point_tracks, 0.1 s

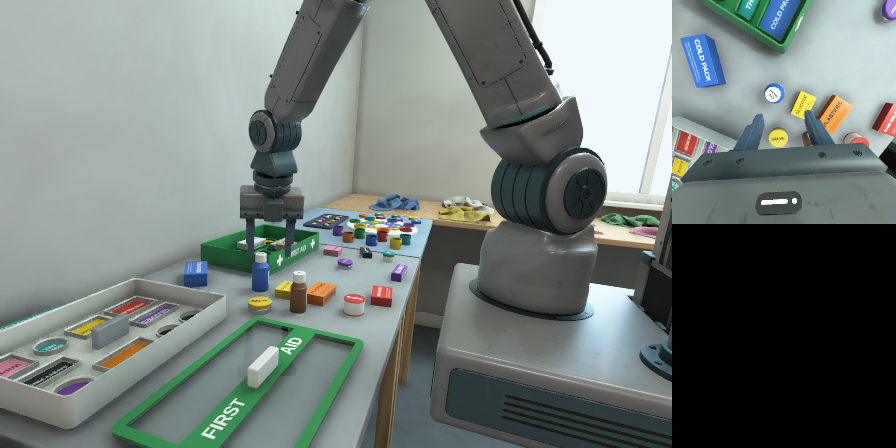R -126 49 721, -11 91 39, 97 1 25, 58. Base. Camera 1097, 6 -98 -20
0: (271.4, 188.9, 0.673)
1: (247.5, 248.9, 0.711)
2: (289.0, 248.6, 0.730)
base: (0.000, 0.000, 0.000)

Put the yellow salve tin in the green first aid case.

0: (264.3, 207.5, 0.628)
1: (239.4, 269.6, 0.669)
2: (283.9, 268.9, 0.687)
